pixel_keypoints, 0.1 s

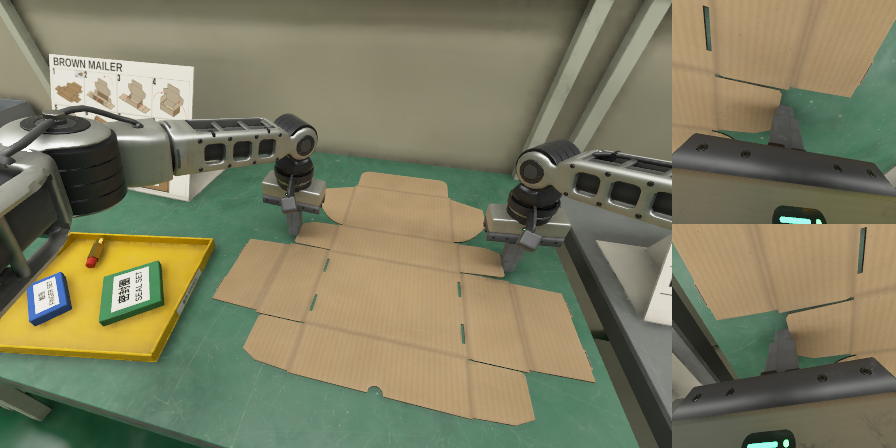R 322 75 564, 9 76 64, -97 -8 24, 0. L -87 10 636, -9 73 68, -97 -22 11, 0. Base. Head 11 41. Camera 443, 0 -75 -66

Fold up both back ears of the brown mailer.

R693464467670544477659541475 L459419468461493471470495469 B500500500
